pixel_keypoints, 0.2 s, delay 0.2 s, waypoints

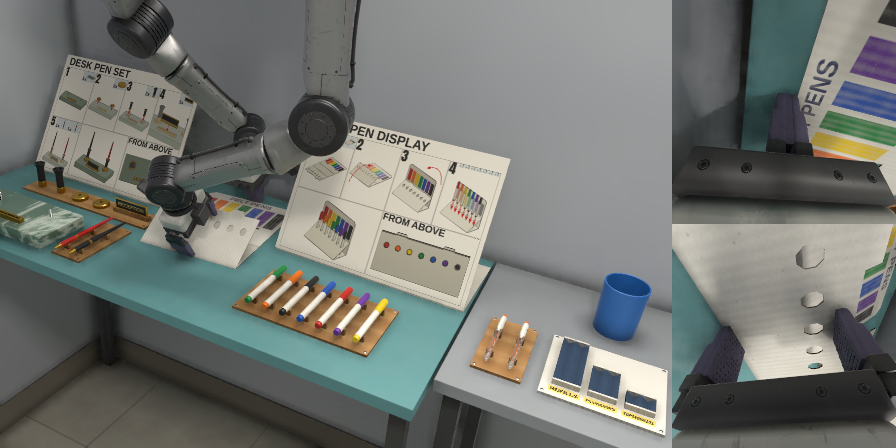R -291 12 1335, 13 53 84, 35 -81 46, 93. L -197 -68 1563, -1 80 60, -38 55 -74, 0. Base. Camera 689, 7 -88 -46

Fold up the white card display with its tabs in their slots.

R342461502348545501375475503 L414391494416457495420450495 B500500500
